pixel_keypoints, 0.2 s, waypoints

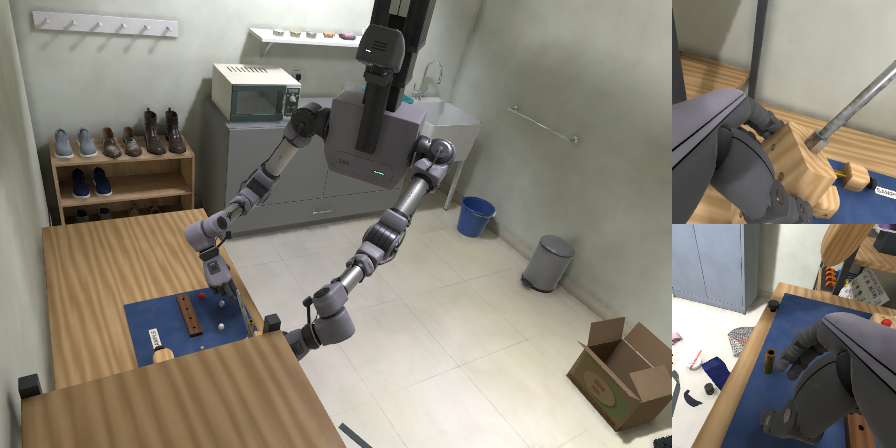R -339 221 1543, 22 71 67, 39 57 -73, 42, tips 15 19 124, 23 75 125, 5 76 125, -11 40 66, -27 38 59. L -201 321 1198, -73 24 64, 55 -37 75, 73, tips 14 -5 124, 25 -92 128, 5 -93 126, -15 -91 121, -31 -61 109. Base. Camera 1200, 18 -82 -54

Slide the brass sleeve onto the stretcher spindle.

R384563500395586502400608498t500500500i500500500m500500500r500500499l500500499 L452680500431672495411697505t503464494i499513502m500513500r500503500l499499500 B510526544
